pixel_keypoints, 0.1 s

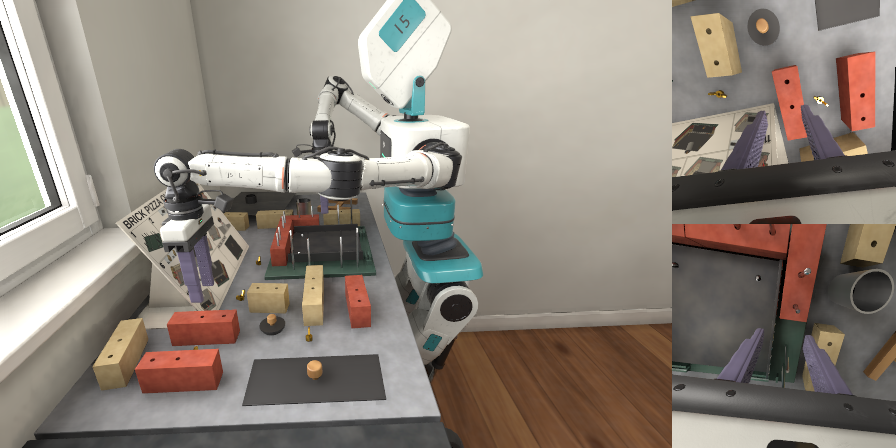R -39 -61 1254, 3 93 38, -2 -38 93, 59. L -282 135 763, 4 92 39, -4 39 -92, 51. Base. Camera 521, -3 -93 -37

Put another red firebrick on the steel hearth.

R486422500 L351527490357619488367591490
